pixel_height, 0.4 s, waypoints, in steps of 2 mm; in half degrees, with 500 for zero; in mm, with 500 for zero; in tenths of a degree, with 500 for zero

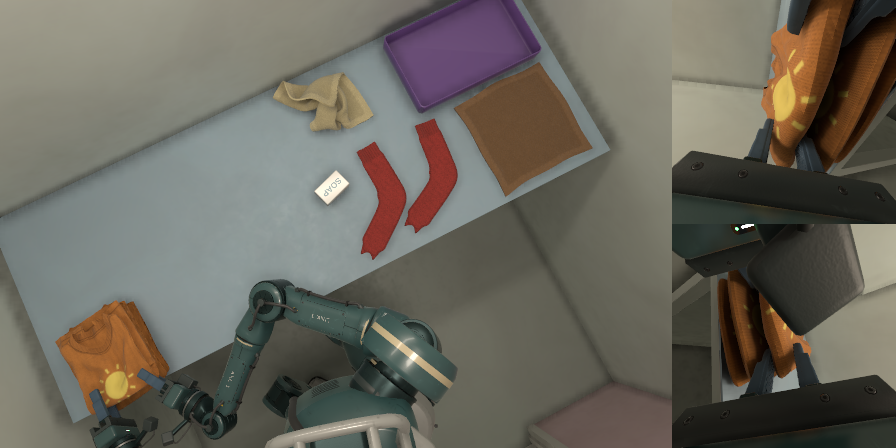R -431 1175 -197, -87 25 42, -14 -95 28, 26. L -536 1174 -243, -57 32 75, 15 95 -29, 29. Base. Camera 2061, 0 99 13, 100 0 0

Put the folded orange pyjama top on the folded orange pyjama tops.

R145371443500501500501 L097391443500501500501 B500500500
